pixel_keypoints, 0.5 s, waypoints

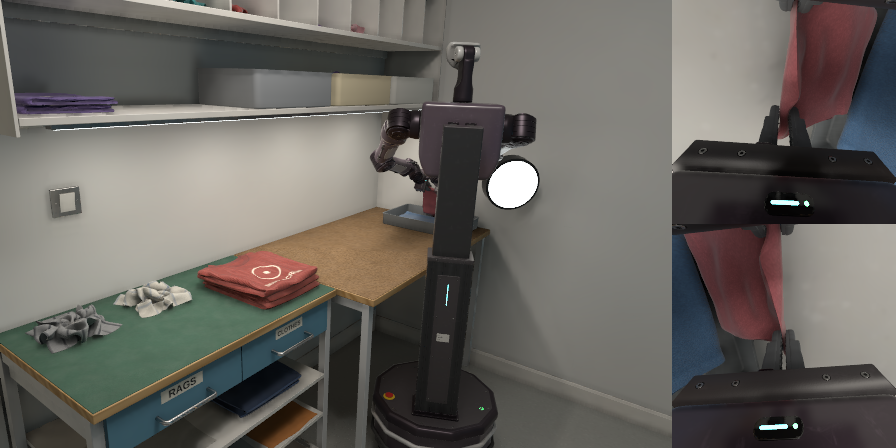R 590 -173 2602, 49 32 81, 33 -93 16, 4. L 498 -195 2668, 49 32 81, -34 93 -16, 12. Base. Camera 1517, 3 -96 -28

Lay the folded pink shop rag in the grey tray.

R597451485603472483603470483 L577446485583467483584463483 B500500500
